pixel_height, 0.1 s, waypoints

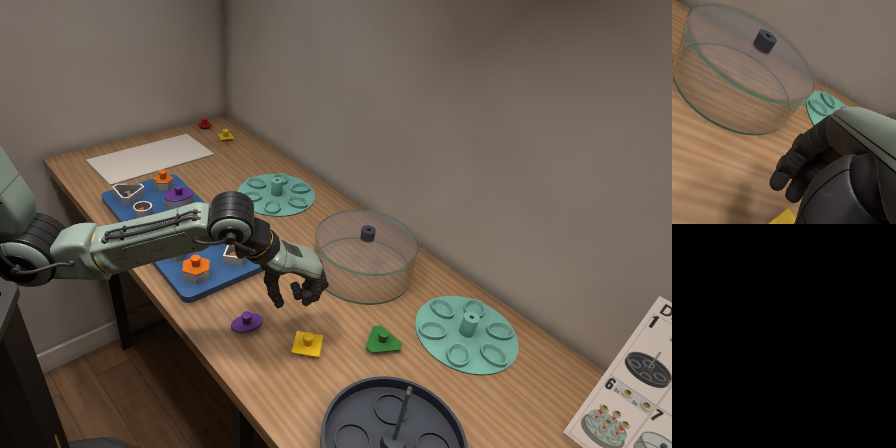R -13 718 741, 0 100 0, 93 0 38, 34, tips 19 30 149, 31 83 150, 9 83 150, -13 48 80. Base. Camera 812, 6 58 81, 99 -10 0

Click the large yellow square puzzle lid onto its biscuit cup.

R306321069499498500501t500500500i500500500m500500500r500500499 B500500501
